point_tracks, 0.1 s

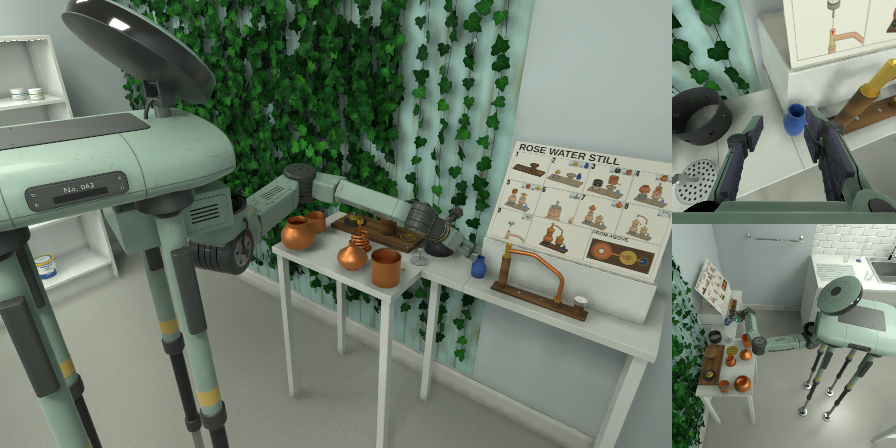R 391 75 1266, 69 36 63, 52 36 -77, 53. Base. Camera 724, -2 -90 -44
0: (444.2, 234.2, 1.191)
1: (456.1, 243.0, 1.295)
2: (474.5, 253.0, 1.238)
base: (0.000, 0.000, 0.000)

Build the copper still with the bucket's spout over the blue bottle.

0: (451.4, 241.1, 1.190)
1: (463.0, 249.8, 1.293)
2: (481.6, 260.1, 1.236)
